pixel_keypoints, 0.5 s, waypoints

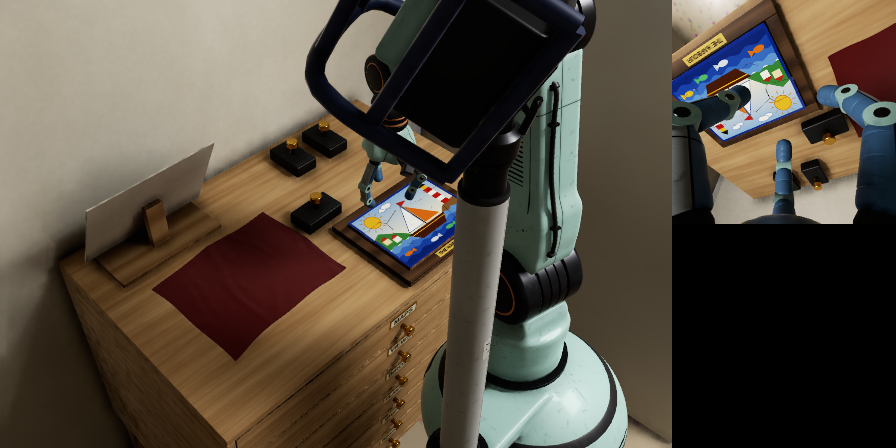R 94 -64 1319, 0 73 68, -97 -16 16, 70, tips 0 -43 147, 37 21 147, -37 22 147. Base. Camera 1027, 0 -73 -69

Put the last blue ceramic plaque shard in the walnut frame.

R552364496574449495524438496t500500500i501500500m500500500 B500500500
